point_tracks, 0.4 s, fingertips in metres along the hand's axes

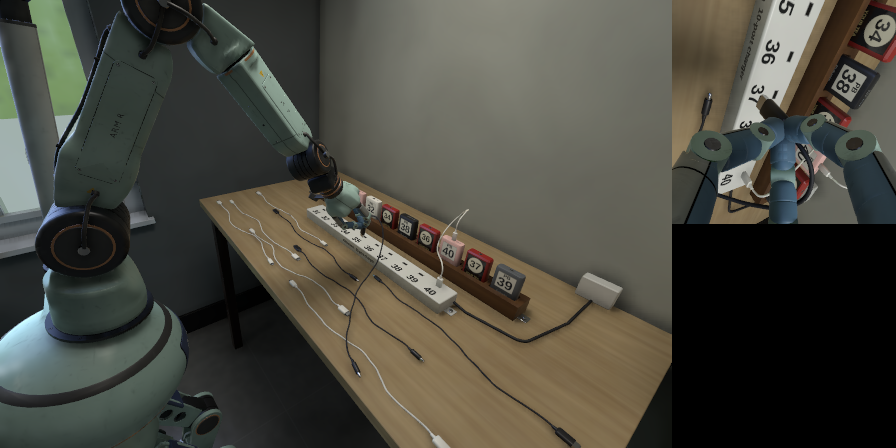R 68 -3 862, 50 53 69, 73 -69 0, 0, tips 0 -7 147, 7 3 147, -7 3 146. Base. Camera 556, 3 -88 -48
0: (338.2, 195.7, 0.779)
1: (357.5, 224.4, 0.862)
2: (362.9, 219.3, 0.862)
3 thumb: (0.000, -0.007, 0.147)
4 index: (0.007, 0.003, 0.147)
5 middle: (-0.007, 0.003, 0.146)
base: (0.000, 0.000, 0.000)

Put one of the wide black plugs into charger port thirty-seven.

0: (368.4, 211.7, 0.811)
1: (383.6, 235.8, 0.899)
2: (388.0, 230.3, 0.901)
3 thumb: (0.000, 0.000, 0.143)
4 index: (-0.001, 0.000, 0.143)
5 middle: (0.001, -0.001, 0.142)
